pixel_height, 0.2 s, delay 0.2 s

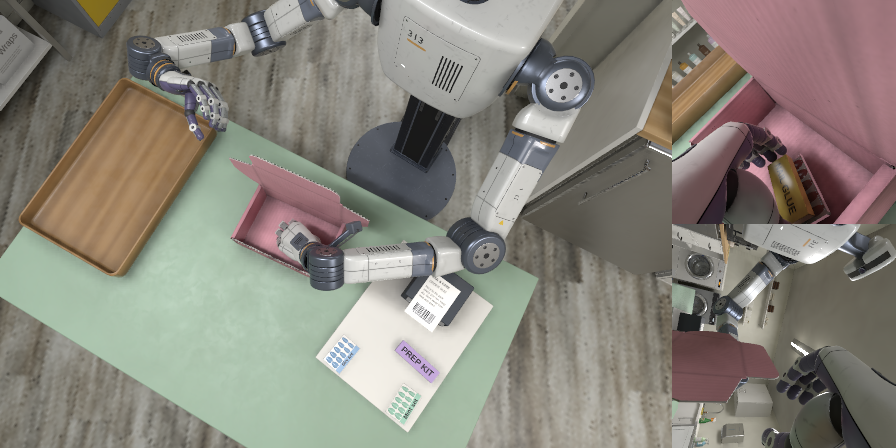R -269 811 394, 26 20 -94, 89 -43 16, 40, tips 15 20 124, 21 74 125, 4 75 125, -12 75 122, -27 77 109. L -81 1021 198, 4 100 5, 73 0 -68, 80, tips 15 1 124, 21 -94 125, 4 -95 125, -13 -95 121, -27 -95 107. Base. Camera 1055, -1 97 23, 100 1 0

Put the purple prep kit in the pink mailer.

R209128245500500500501t500500500i500501500m500500500r500500500l500500500 L306240108500494499497t500496500i500502500m500501500r500501500l500501500 B500500500
